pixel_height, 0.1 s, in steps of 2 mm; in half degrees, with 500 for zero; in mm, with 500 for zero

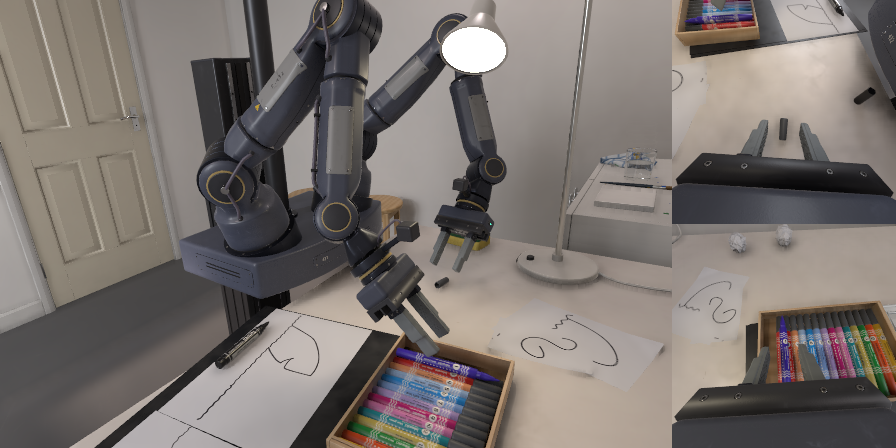R 119 369 517, 59 73 -35, -51 0 -86, 40. L 209 390 807, -49 74 -46, -68 0 73, 45. Camera 1179, -2 34 94, 100 7 0

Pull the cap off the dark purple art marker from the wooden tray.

R419303430500500500500 L451236420500500500500
